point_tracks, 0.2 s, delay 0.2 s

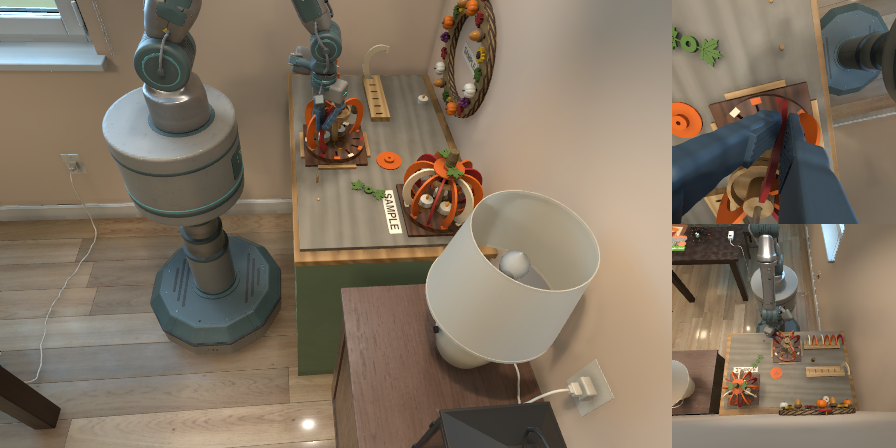R -39 -278 1223, -6 62 79, -90 -37 22, 5. Base. Camera 1755, 6 -63 -77
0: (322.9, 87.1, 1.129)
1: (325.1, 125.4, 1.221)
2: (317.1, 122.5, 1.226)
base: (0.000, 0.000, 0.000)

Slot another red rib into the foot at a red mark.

0: (322.4, 89.9, 1.136)
1: (323.9, 127.5, 1.228)
2: (317.5, 125.2, 1.232)
